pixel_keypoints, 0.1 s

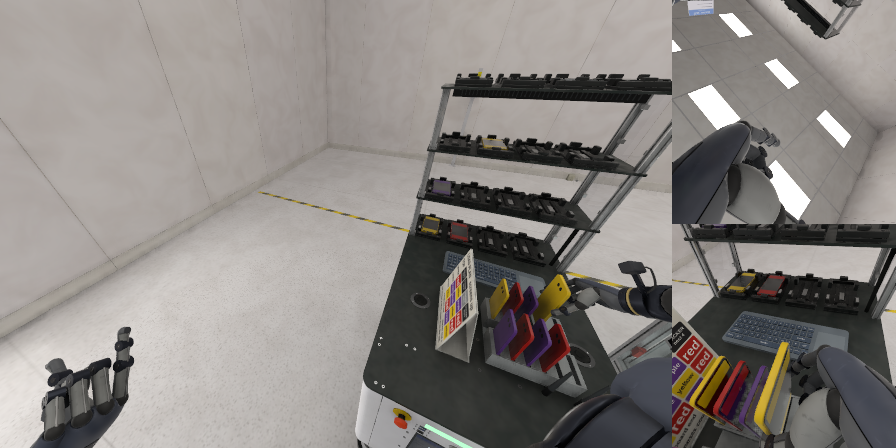R 595 214 619, -59 57 57, 42 -38 82, 46, tips 14 8 124, 15 93 125, 7 44 63, -10 41 57, -22 41 52. L -351 182 319, -39 -87 30, -90 42 7, 72, tips 15 12 123, 15 -106 123, 6 -44 74, -10 -41 66, -22 -39 59. Base. Head -20 34. Camera 681, 0 -82 -57

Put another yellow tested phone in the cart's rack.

R781567453726607466718589449t502525497i502472499m500501499r499501499l500500500 L260835500229706499281670500i500500500m500499499r500500500l500500500 B500500500
